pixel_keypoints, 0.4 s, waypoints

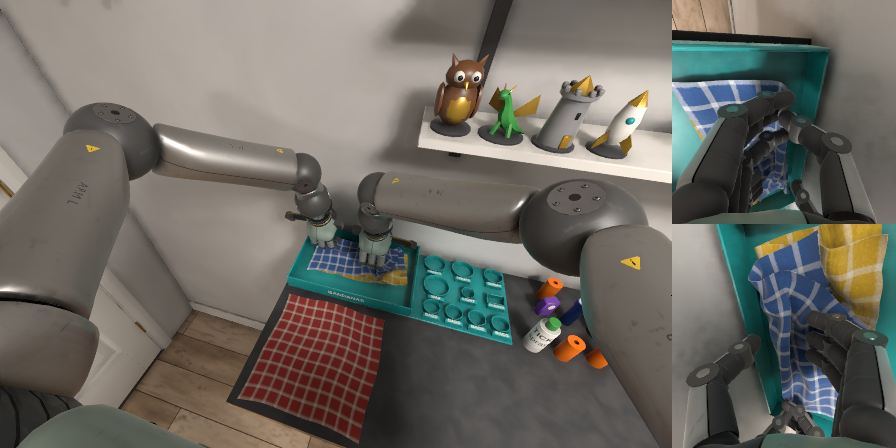R 110 69 796, 12 38 92, -28 90 -33, 47, tips 0 -34 145, 23 31 147, 0 31 147, -23 31 146. L -20 36 825, 13 38 92, 29 -90 33, 0, tips 0 3 143, 23 1 143, 0 -12 148, -23 2 143. Base. Camera 651, 0 -72 -69

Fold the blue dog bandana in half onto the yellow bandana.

R539513500541521498536551502t500500500i500500500m500500500r500500500 L485493500495504508489531492t500525502i500473503m500486499r500472504 B500500500
